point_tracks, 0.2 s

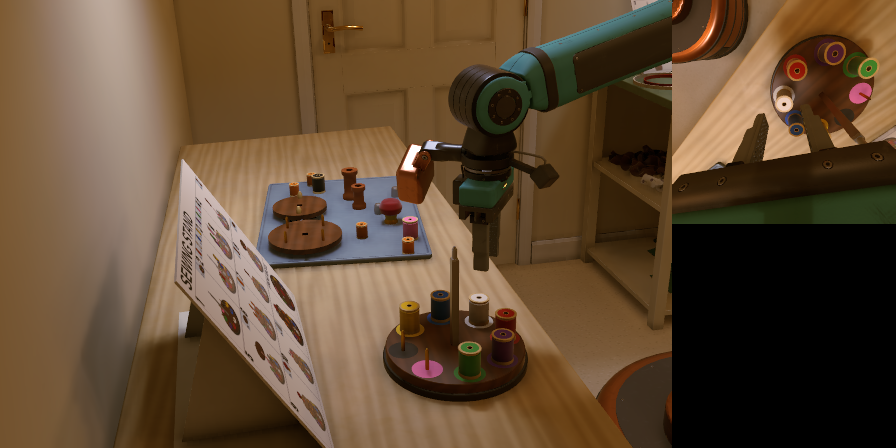R 214 44 1058, 7 92 38, -44 37 -82, 42. Camera 601, -6 -92 -39
0: (486.3, 173.8, 1.013)
1: (491.2, 245.2, 1.083)
2: (479.2, 262.6, 1.033)

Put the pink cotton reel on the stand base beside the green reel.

0: (482.1, 159.3, 1.074)
1: (486.6, 227.2, 1.146)
2: (476.4, 243.3, 1.095)
